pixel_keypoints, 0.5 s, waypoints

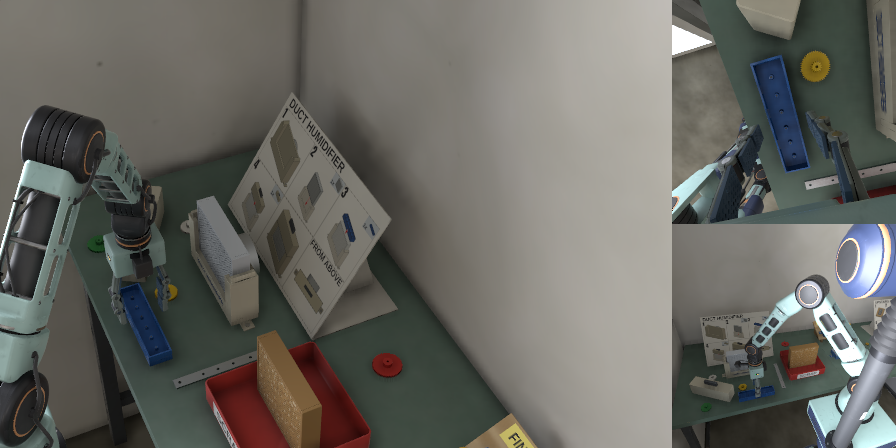R -367 155 1914, -5 72 69, 89 -28 36, 67. Base. Camera 1507, 5 -72 -69

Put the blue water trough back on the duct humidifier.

R302577513287651513329630513 B500500500
